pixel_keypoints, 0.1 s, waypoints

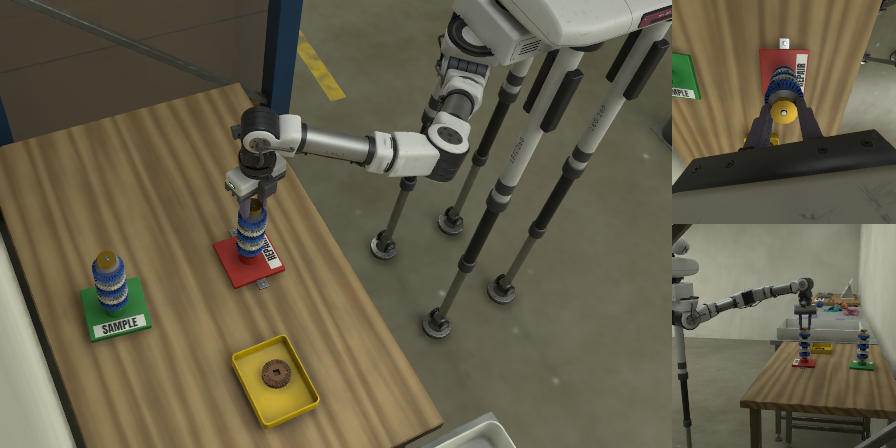R -163 -37 1560, -14 57 81, 74 -49 47, 33. Camera 1457, 14 -57 -81

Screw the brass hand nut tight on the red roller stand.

R420413500406468506428472493
